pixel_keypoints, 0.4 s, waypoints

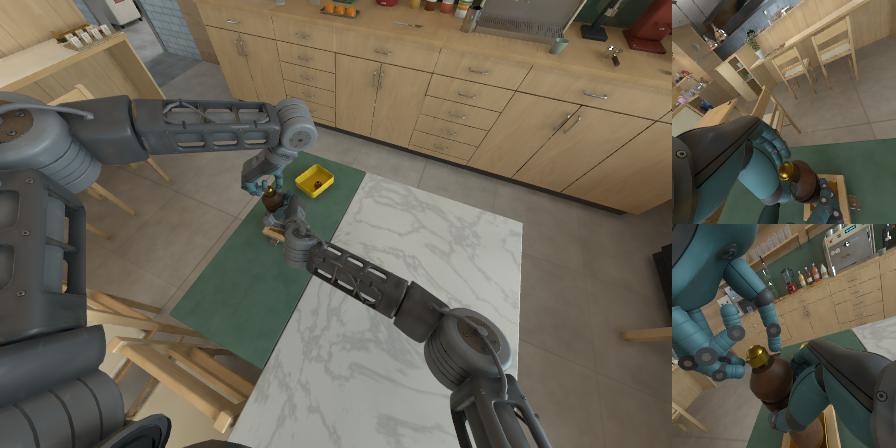R -180 -55 668, -74 -9 67, 49 -75 45, 46, tips 15 16 124, 21 77 125, 4 76 125, -13 72 121. L -183 -94 601, 1 50 86, 99 -10 5, 34, tips 15 -22 124, 24 -71 125, 6 -71 125, -10 -40 66. Base. Head 25 59. Camera 676, 0 -51 -86

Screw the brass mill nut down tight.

R464474500433480505444462495t501518497i500492499m501494499r500498499 L417395500440445500423447501t500495500i499505500m500504500r500500500 B500500500 E498500
